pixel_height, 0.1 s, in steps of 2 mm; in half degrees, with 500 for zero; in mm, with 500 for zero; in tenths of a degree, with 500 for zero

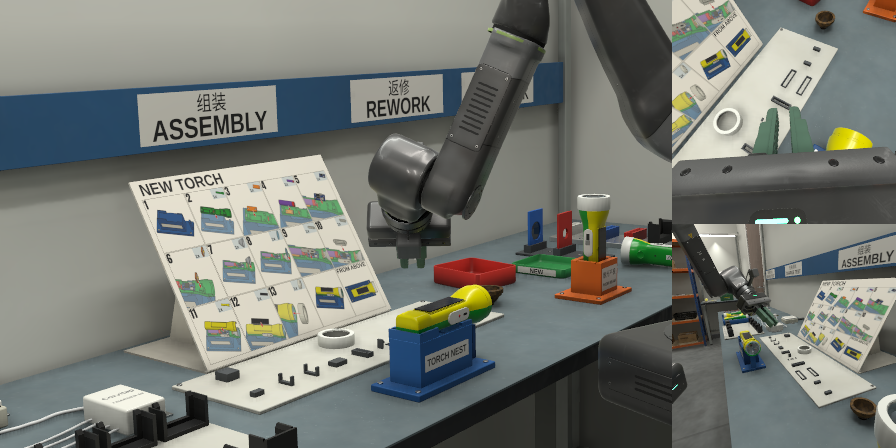R 99 293 1433, 9 65 75, 99 0 -11, 12. Base. Camera 1240, -1 16 99, 100 4 0

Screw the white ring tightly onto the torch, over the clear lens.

R410259473498502500500
